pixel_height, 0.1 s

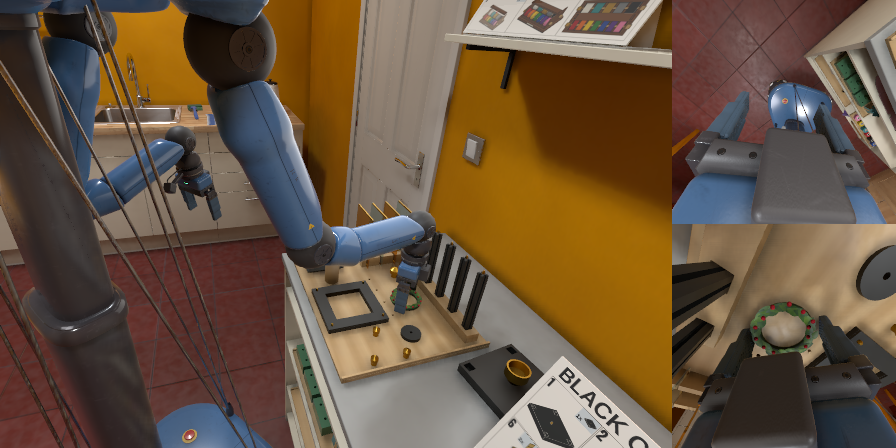R 232 647 786, 0 100 0, -44 0 -90, 93. L -360 513 979, 11 98 18, 85 0 -52, 94. Base. Camera 671, 3 48 88, 100 -6 0

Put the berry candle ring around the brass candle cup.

R405296024500500500457 L203209157 B500500500
